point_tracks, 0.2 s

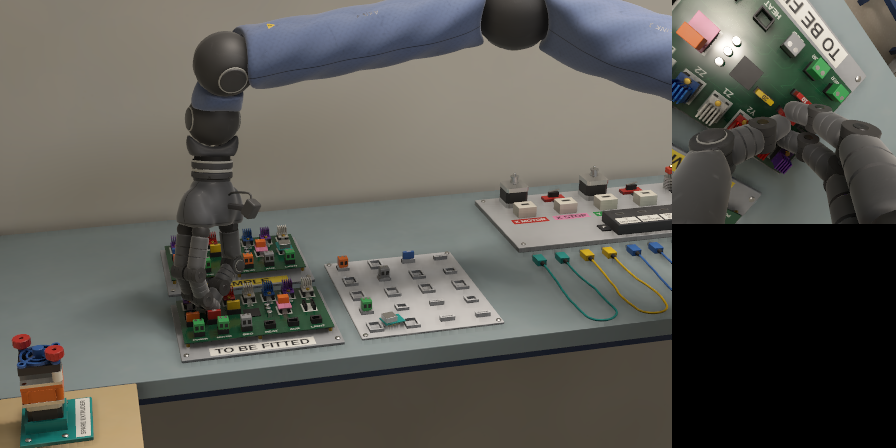R -186 110 1649, -3 99 15, -61 10 -79, 0, tips 0 -5 173, 15 9 177, -15 2 175. Base. Camera 774, -1 -92 -39
0: (210.3, 216.8, 1.631)
1: (213.7, 296.4, 1.657)
2: (204.2, 298.5, 1.641)
3: (0.000, -0.005, 0.173)
4: (0.015, 0.009, 0.177)
5: (-0.015, 0.002, 0.175)
base: (0.000, 0.000, 0.000)

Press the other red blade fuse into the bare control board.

0: (210.9, 226.2, 1.635)
1: (214.6, 305.4, 1.661)
2: (205.2, 307.6, 1.645)
3: (0.000, 0.022, 0.157)
4: (0.015, -0.016, 0.165)
5: (-0.015, -0.017, 0.164)
